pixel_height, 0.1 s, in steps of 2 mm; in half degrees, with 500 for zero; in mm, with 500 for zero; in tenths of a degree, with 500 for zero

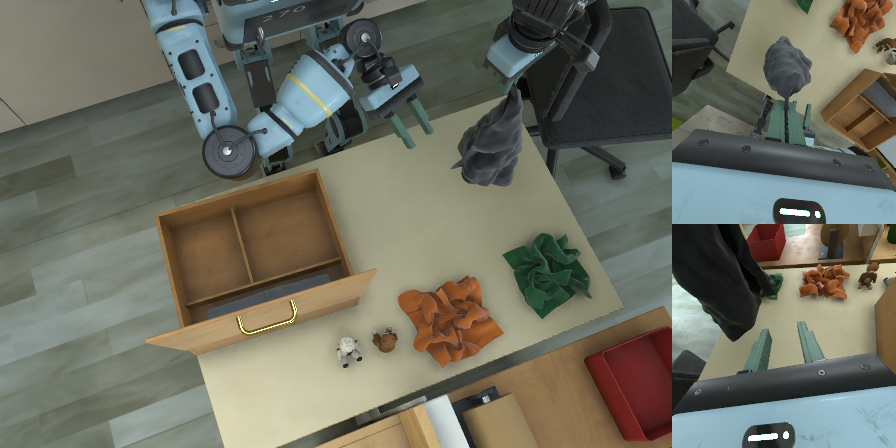R 167 1020 548, 55 52 -65, -76 0 -65, 37. L 279 819 533, 1 100 0, -76 1 -64, 2. Base. Camera 2017, 1 94 34, 100 -1 0

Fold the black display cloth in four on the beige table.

R415139500500490500500 L506082599500500500498 B500500500
